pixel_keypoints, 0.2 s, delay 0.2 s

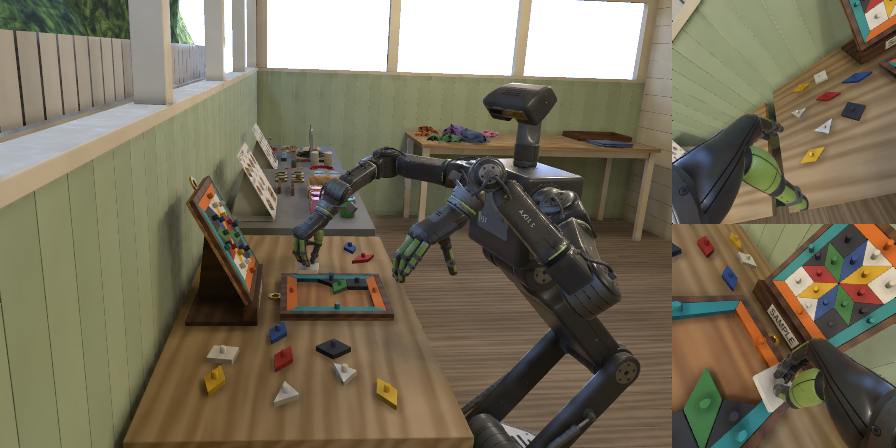R -80 107 1761, -3 97 26, -83 12 -54, 5, tips 15 36 125, 24 56 126, 6 57 126, -10 43 56, -22 42 51. L 177 94 1190, -3 96 27, 97 -4 25, 96, tips 15 12 123, 21 -106 124, 4 -106 125, -13 -107 122, -28 -104 102. Base. Camera 666, 3 -96 -27

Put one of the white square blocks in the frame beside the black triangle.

R473506492475565490469566493t501510498i499496499m500493497r500500500l500500499 L592481500615566500560571500 B500500500
